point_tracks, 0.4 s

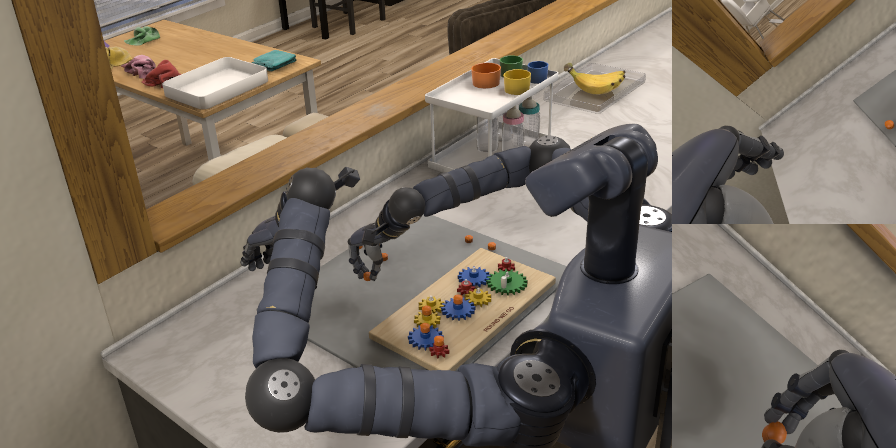R 68 106 1802, 9 85 53, -76 -29 58, 11, tips 15 32 124, 25 58 126, 6 58 125, -10 42 56, -22 42 51. L -83 79 1406, 10 85 52, 72 31 -63, 96, tips 15 12 123, 21 -106 124, 4 -106 125, -13 -107 122, -28 -104 102. Base. Camera 1109, -10 -85 -52
0: (362.6, 224.9, 1.739)
1: (372.0, 273.9, 1.793)
2: (360.9, 269.3, 1.811)
3: (0.015, 0.032, 0.124)
4: (0.025, 0.058, 0.126)
5: (0.006, 0.058, 0.125)
6: (-0.010, 0.042, 0.056)
7: (-0.022, 0.042, 0.051)
10: (276.7, 209.1, 1.343)
11: (310.0, 281.6, 1.370)
12: (263.5, 258.2, 1.442)
13: (0.015, 0.012, 0.123)
14: (0.021, -0.106, 0.124)
15: (0.004, -0.106, 0.125)
16: (-0.013, -0.107, 0.122)
17: (-0.028, -0.104, 0.102)
base: (0.000, 0.000, 0.000)

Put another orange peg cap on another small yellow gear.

0: (406.6, 229.1, 1.684)
1: (413.3, 278.8, 1.741)
2: (405.6, 275.8, 1.752)
3: (0.017, 0.044, 0.121)
4: (0.023, 0.051, 0.124)
5: (0.006, 0.055, 0.123)
6: (-0.011, 0.042, 0.056)
7: (-0.021, 0.042, 0.051)
10: (277.0, 208.9, 1.343)
11: (310.2, 281.6, 1.370)
12: (263.6, 258.1, 1.442)
